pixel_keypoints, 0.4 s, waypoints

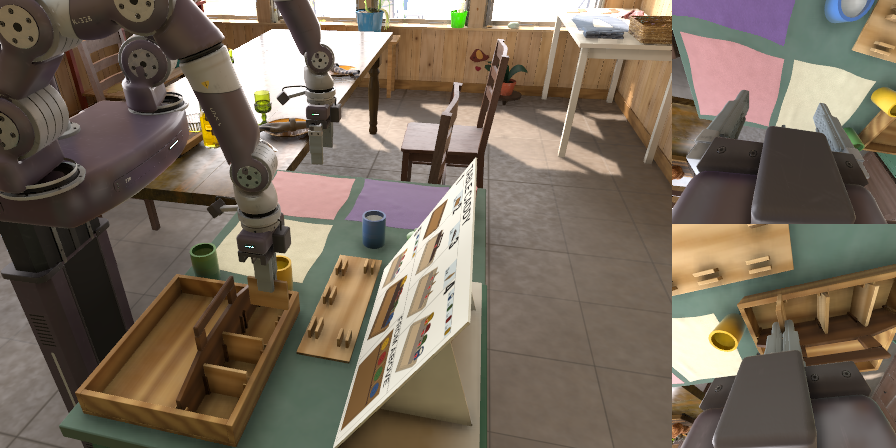R -122 104 904, 2 86 52, -26 51 -82, 5. L -33 -179 1239, 2 85 52, -21 51 -83, 94. Base. Camera 1538, -2 -85 -52

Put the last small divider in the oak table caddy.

R415508511424588508420598513 L484317500 B500500500
